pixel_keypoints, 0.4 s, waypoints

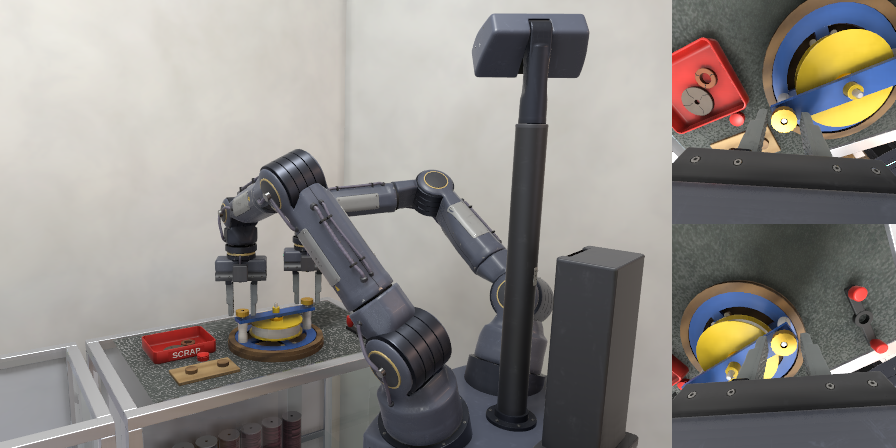R -70 178 1375, -1 98 17, 100 0 8, 38. L -211 193 1286, -1 98 18, 100 0 8, 38. Base. Camera 516, 1 -98 -18

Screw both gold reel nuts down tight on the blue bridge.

R470536500464614484476604517 L405549500414621517398631482 B500500500
